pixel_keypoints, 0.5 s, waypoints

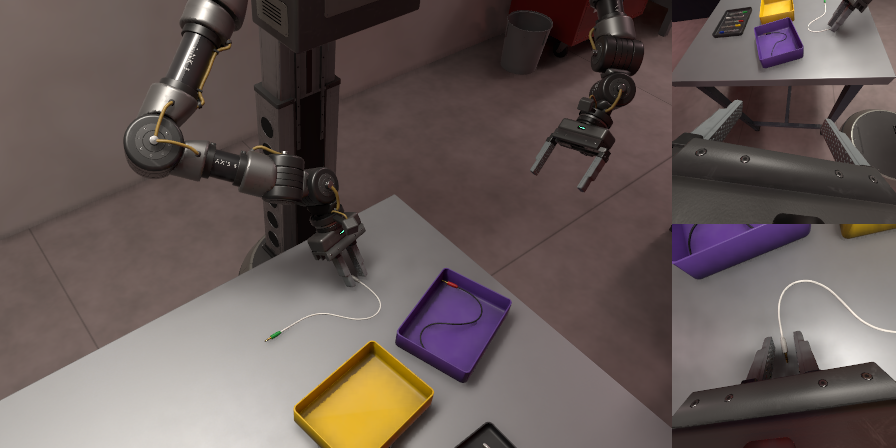R 39 106 1271, 39 85 34, -66 52 -54, 28. L 468 -99 1304, -53 85 0, -55 -34 76, 110. Base. Camera 995, 3 -70 -71

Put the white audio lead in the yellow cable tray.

R495502501521572495515580507 L751356500 B500500500
